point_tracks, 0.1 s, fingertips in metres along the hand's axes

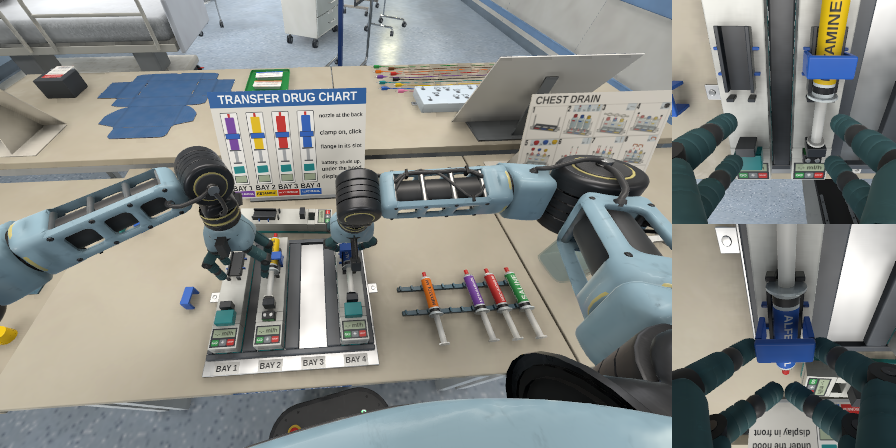R 29 35 596, -2 34 94, -100 5 -4, 37, tips 18 -26 131, 19 27 131, -19 8 126, -19 -8 126. L -186 86 533, 2 70 71, 100 -5 3, 69, tips 19 42 131, 19 -43 131, -19 -42 131, -19 42 131. Base. Camera 611, 0 -61 -79
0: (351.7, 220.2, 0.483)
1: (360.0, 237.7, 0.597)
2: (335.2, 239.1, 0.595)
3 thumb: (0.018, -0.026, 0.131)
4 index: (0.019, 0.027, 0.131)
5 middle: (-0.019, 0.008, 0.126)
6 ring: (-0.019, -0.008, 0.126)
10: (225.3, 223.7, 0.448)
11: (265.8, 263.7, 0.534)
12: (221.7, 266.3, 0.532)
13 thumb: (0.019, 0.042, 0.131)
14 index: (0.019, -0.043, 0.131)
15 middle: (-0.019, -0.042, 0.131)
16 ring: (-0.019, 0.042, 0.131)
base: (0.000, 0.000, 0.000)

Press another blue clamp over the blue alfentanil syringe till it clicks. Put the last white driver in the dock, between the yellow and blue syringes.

0: (351.4, 220.4, 0.485)
1: (356.7, 238.1, 0.599)
2: (338.4, 239.0, 0.597)
3 thumb: (0.018, -0.016, 0.129)
4 index: (0.019, 0.011, 0.127)
5 middle: (-0.019, 0.012, 0.128)
6 ring: (-0.019, -0.011, 0.128)
10: (225.3, 223.8, 0.448)
11: (265.8, 263.8, 0.534)
12: (221.7, 266.3, 0.532)
13 thumb: (0.019, 0.043, 0.131)
16 ring: (-0.019, 0.041, 0.131)
